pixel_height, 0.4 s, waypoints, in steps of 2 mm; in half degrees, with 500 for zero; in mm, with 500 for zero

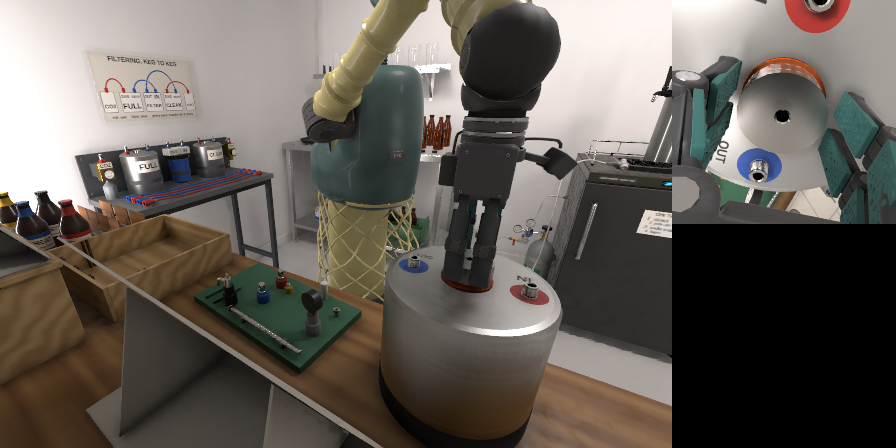R 172 191 349, 0 100 0, -49 0 -87, 68. Camera 1219, 0 38 93, 100 1 0

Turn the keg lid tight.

R471256514499454500500
